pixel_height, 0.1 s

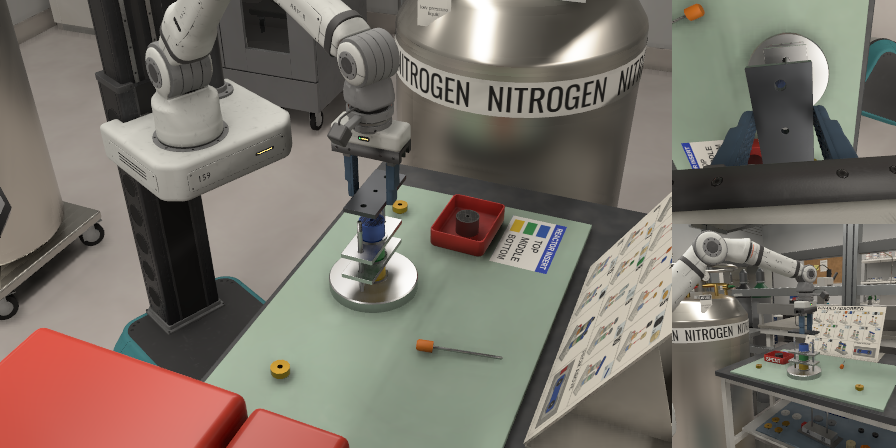R 22 697 1087, 0 100 1, -90 0 44, 54. Base. Camera 900, -3 57 82, 100 5 0

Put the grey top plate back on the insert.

R367194196500500500486 B500500500
